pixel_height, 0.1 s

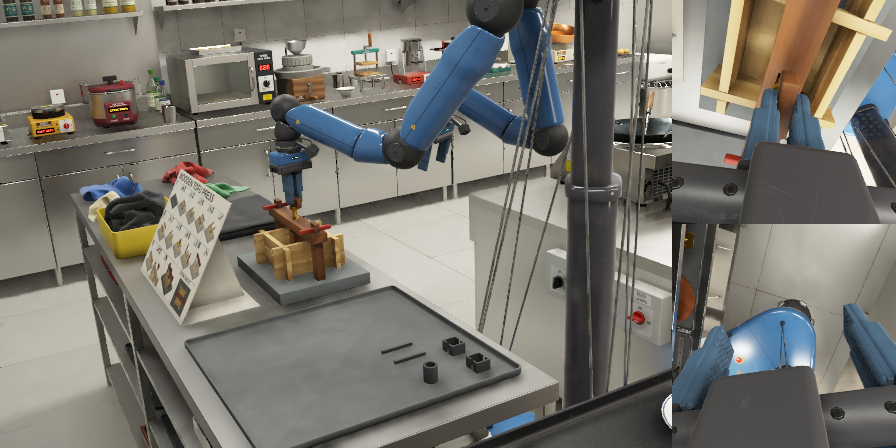R 244 519 2119, -20 97 15, 60 0 80, 94. L -143 510 1802, 0 100 0, 84 0 54, 13. Base. Camera 719, -2 31 95, 100 7 0

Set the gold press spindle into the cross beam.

R431161200 L293197209500558500487 B500500500
